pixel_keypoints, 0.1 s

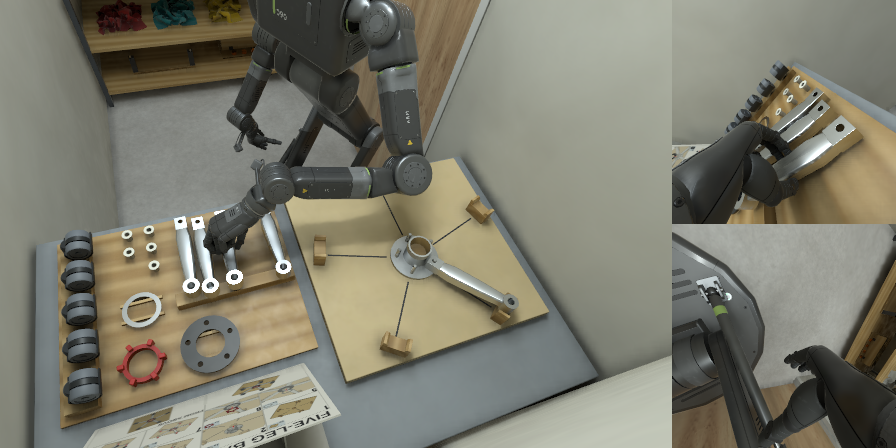R -260 -319 1711, 77 22 60, -62 -1 79, 96, tips 15 -12 123, 21 106 124, 4 106 125, -12 107 122, -28 104 102. L -261 54 1013, -17 71 69, 92 -13 36, 28, tips 15 -23 124, 24 -65 125, 7 -66 125, -10 -40 62, -21 -40 55. Base. Camera 1776, 11 -54 -84

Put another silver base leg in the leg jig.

R408365500t500500500i500500500m500500500r500500500l500500500 L387459459396517460381519464t502476493i498512496m499510496r500500498l500500499 B500500500
